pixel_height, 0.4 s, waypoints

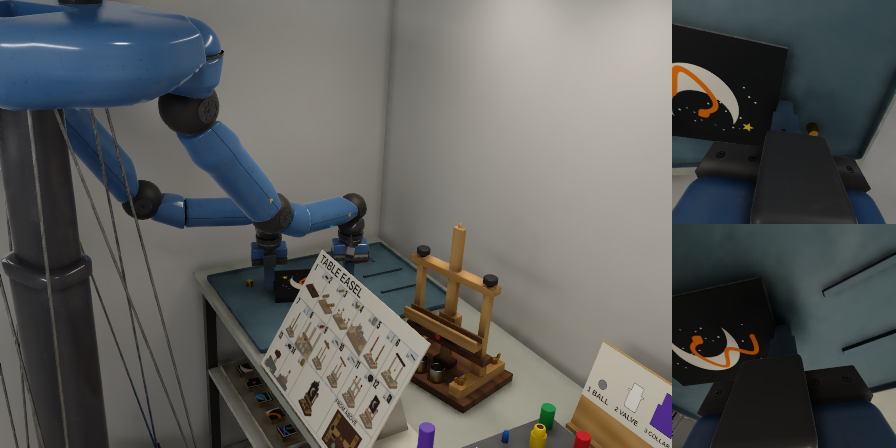R 63 921 1738, -2 100 3, 99 1 16, 0. L -153 922 1702, 0 100 4, -99 1 -16, 0. Base. Camera 943, 1 40 92, 100 -3 0

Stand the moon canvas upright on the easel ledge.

R345279022501500501501 L270284021500500499500 B500500500
